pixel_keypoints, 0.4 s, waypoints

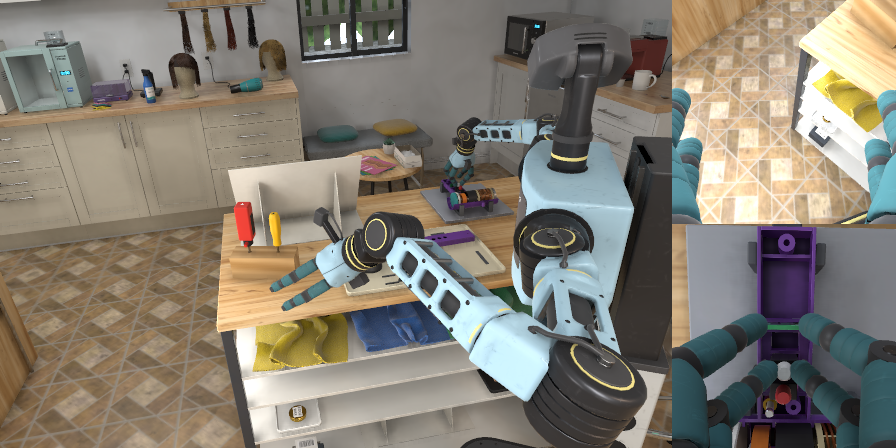R 439 -163 1775, -1 66 75, 98 -15 15, 19, tips 19 -18 131, 19 17 131, -19 12 133, -19 -12 133. L -48 94 862, -59 35 73, 61 -40 68, 112, tips 19 66 131, 19 -66 131, -19 -66 131, -19 66 131. Base. Camera 793, -6 -89 -46

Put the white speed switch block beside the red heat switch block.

R626395501613434500625432501t500500500i500500500m500497498r500503498 L513547500495553500446605500t500500500r500500500 B500500500
